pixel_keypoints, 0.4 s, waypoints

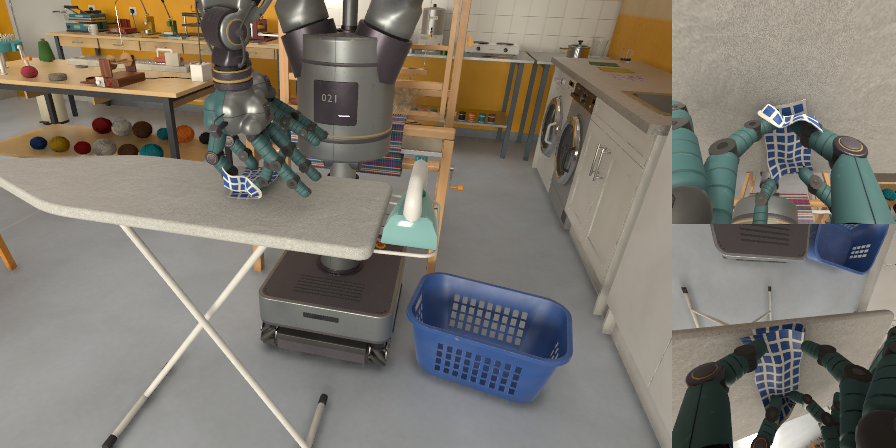R -193 -185 1250, 27 91 32, 93 -17 -31, 59, tips 0 -45 232, 37 164 207, 0 42 234, -37 164 207. L -219 -103 1109, 1 83 55, -97 -12 20, 19, tips 0 25 231, 37 -160 211, 0 -22 234, -37 -164 207. Camera 1340, 3 -89 -46

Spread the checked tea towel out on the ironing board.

R415335501416404502443394500t500498500i500500500m500500500r500499500 L399373478397441480415444479t500500500i500494494m500499500
